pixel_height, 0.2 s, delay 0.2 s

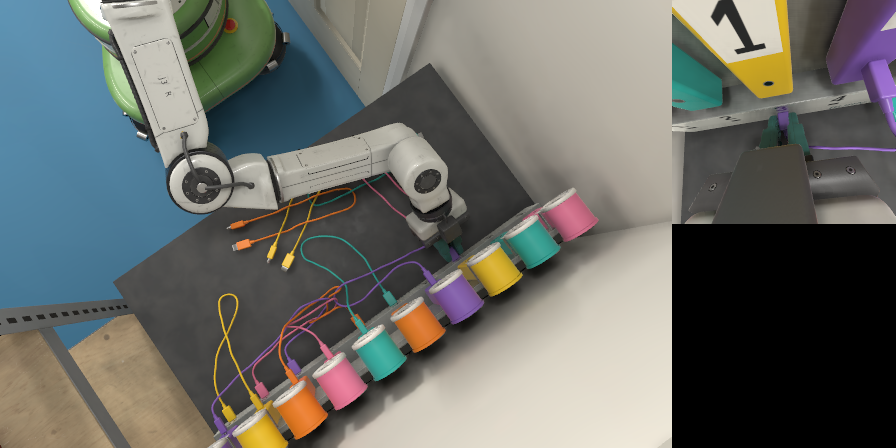R 216 1073 58, 37 76 -53, -82 0 -58, 15. Base. Camera 1124, 0 100 10, 100 0 0

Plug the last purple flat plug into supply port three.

R449247053500500500511
